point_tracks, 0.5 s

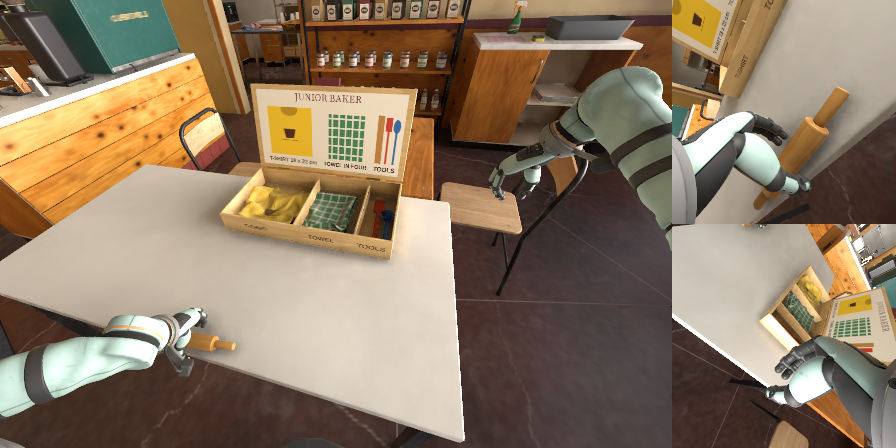R 365 -62 528, 31 66 69, -86 -11 49, 20, tips 12 23 105, 18 55 105, 4 56 105. L -322 256 567, -22 75 62, -13 61 -78, 58, tips 13 -4 105, 18 -75 105, 4 -74 105. Base. Head 17 36. Camera 1346, -5 -72 -70
0: (521.4, 143.2, 0.445)
1: (521.9, 194.0, 0.518)
2: (499.0, 193.0, 0.538)
3: (0.012, 0.023, 0.105)
4: (0.018, 0.055, 0.105)
5: (0.004, 0.056, 0.105)
10: (182.9, 308.0, 0.493)
11: (180.6, 354.9, 0.536)
12: (200.6, 321.5, 0.597)
13: (0.013, -0.004, 0.105)
14: (0.018, -0.075, 0.105)
15: (0.004, -0.074, 0.105)
base: (0.000, 0.000, 0.000)
head: (0.302, 0.620)

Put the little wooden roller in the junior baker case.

0: (521.6, 143.2, 0.445)
1: (521.9, 194.0, 0.518)
2: (499.1, 193.0, 0.537)
5: (0.004, 0.055, 0.105)
10: (183.4, 309.0, 0.496)
11: (181.5, 355.0, 0.541)
12: (200.5, 322.8, 0.600)
13: (0.013, -0.007, 0.105)
14: (0.018, -0.072, 0.105)
15: (0.004, -0.071, 0.105)
